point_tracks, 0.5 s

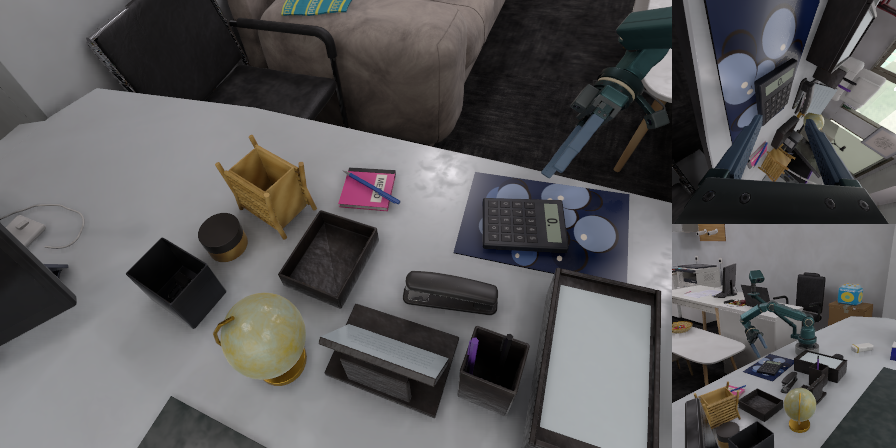R 362 -94 762, -59 80 9, -19 -3 -98, 62. Camera 682, -17 -60 -78
0: (601.3, 106.0, 0.751)
1: (548.0, 169.6, 0.802)
2: (561.6, 162.2, 0.722)

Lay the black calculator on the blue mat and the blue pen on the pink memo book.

0: (607.2, 89.1, 0.727)
1: (551.8, 155.8, 0.778)
2: (566.4, 146.5, 0.697)
